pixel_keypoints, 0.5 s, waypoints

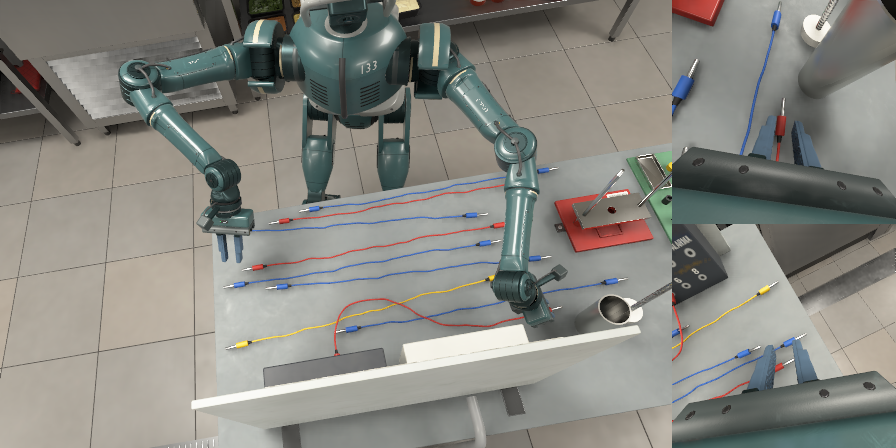R -249 77 1107, -1 88 47, -99 -7 10, 24. L 494 200 1089, 64 35 68, 14 82 -55, 23. Base. Camera 1125, -7 -45 -89

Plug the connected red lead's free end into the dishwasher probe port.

R391480500 L688610515710640514703614514 B500500500
